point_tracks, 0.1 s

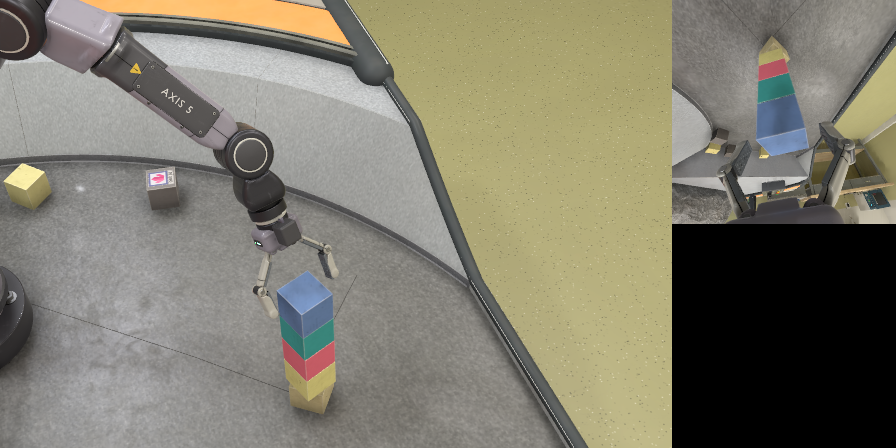R -41 86 1098, 33 86 40, 76 -49 42, 82. Camera 1113, -1 -67 -74
0: (266.6, 208.6, 1.051)
1: (268.9, 314.0, 1.077)
2: (332.9, 271.1, 1.120)

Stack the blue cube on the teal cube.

0: (257.7, 189.3, 1.041)
1: (260.3, 296.1, 1.067)
2: (325.2, 253.5, 1.110)
